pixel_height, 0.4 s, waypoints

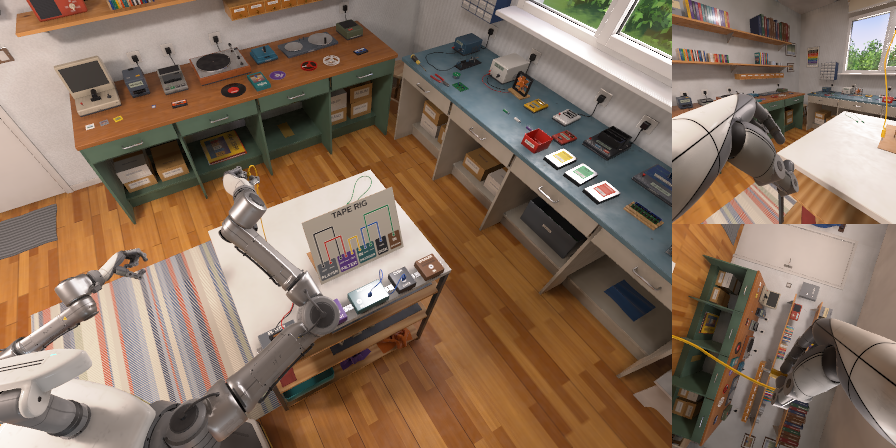R -291 837 841, 29 37 88, -94 -5 33, 0, tips 18 40 122, 19 61 123, 7 48 68, -12 46 60. L -721 1156 703, 66 71 26, -3 37 -93, 14, tips 16 -29 122, 17 -73 124, 7 -47 80, -11 -44 71. Base. Camera 1408, -1 79 61, 100 2 0

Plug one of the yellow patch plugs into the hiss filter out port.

R248175571500500500501t501506498i501494497r500500500 L144265252t500500500i500500500m500500499r500500500 B500499501
